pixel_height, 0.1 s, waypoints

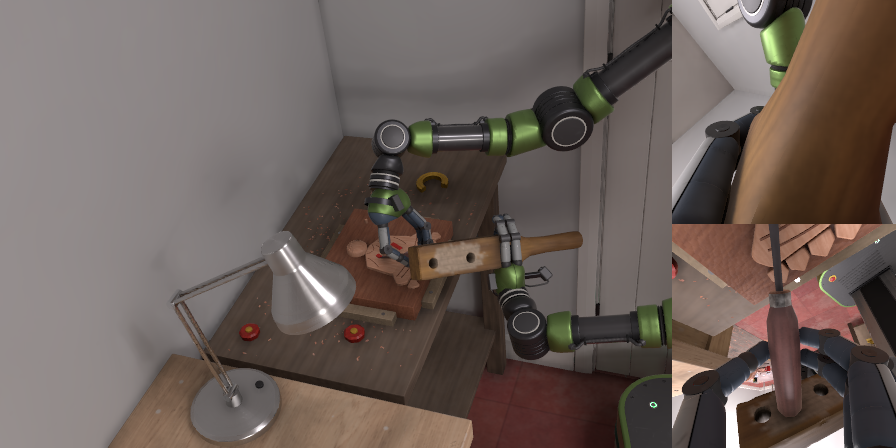R -24 1140 1279, 33 84 -43, 80 0 60, 22, tips 0 -19 145, 12 20 145, -12 20 146. L 154 1096 1300, -1 -70 72, -23 70 68, 0, tips 0 1 142, 12 -2 144, -12 -9 142. Base. Camera 1275, -10 63 77, 99 16 0

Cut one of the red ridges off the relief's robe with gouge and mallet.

R414254134500500500485t500524489i500479491m500481492 L513218201500471528500t500482488i500515493m500507497 B500500499
